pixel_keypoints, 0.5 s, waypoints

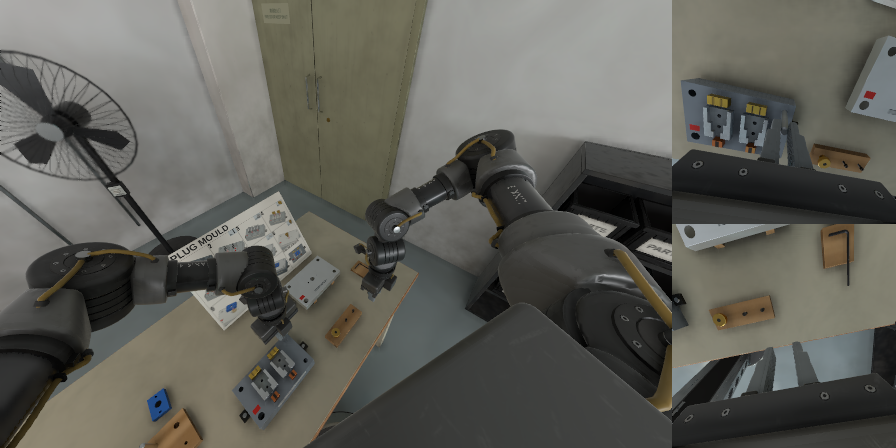R 118 210 681, 0 72 69, 62 -54 57, 25. L -155 311 640, 0 73 69, 63 -54 56, 11. Base. Camera 770, 0 -72 -69

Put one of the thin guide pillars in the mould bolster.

R543567499534609500541593500 L438635515448659509443667518
